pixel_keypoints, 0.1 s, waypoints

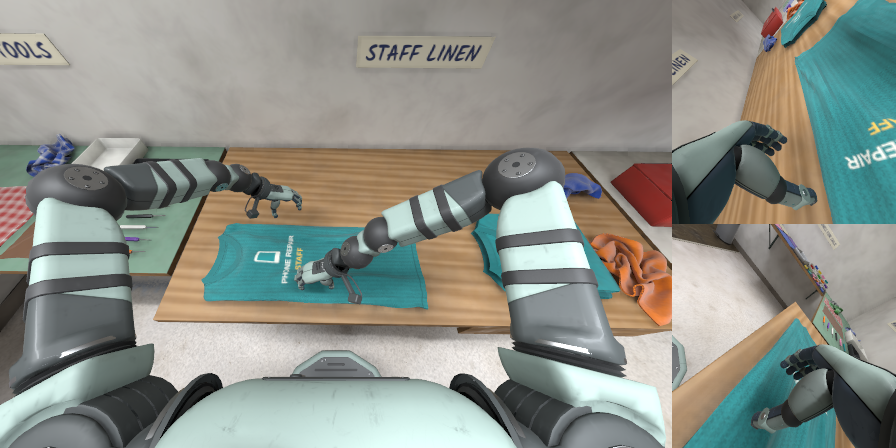R -53 169 623, 0 57 82, -100 -2 1, 65, tips 13 1 105, 18 78 105, 3 78 105, -11 80 102. L -158 -42 741, 0 56 83, -90 36 -25, 66, tips 13 0 105, 18 -79 105, 3 -79 105, -10 -80 102. Base. Head 0 55. Camera 1489, 0 -57 -82

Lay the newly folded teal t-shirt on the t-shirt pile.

R476564503494591503466590503t500500499i500500499m500501500r500499500 L450444491445487498468478487t500499500i500501500m500501500r500500500 B500500500 E498499
